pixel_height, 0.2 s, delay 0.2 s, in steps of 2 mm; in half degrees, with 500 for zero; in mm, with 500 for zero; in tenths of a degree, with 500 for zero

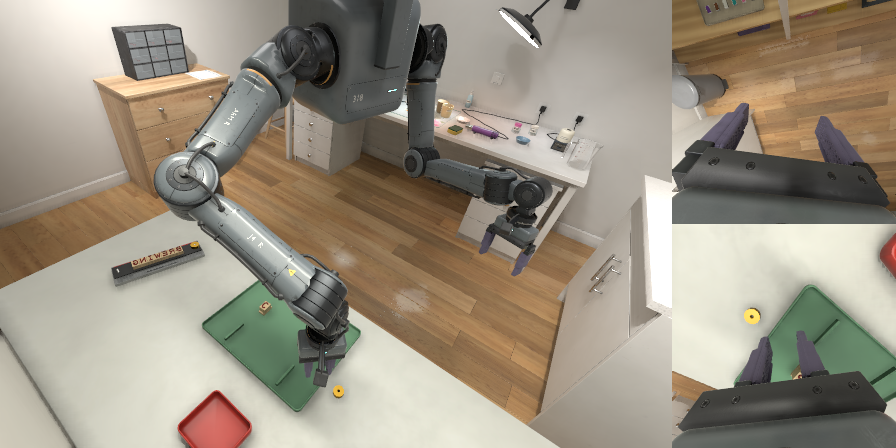R 28 713 366, -1 100 0, -98 -1 -18, 36. L 516 603 643, -3 99 -14, -52 10 85, 94. Base. Camera 1580, 6 63 78, 100 -10 0

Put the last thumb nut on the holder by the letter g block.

R332375432500440500500 L499259488
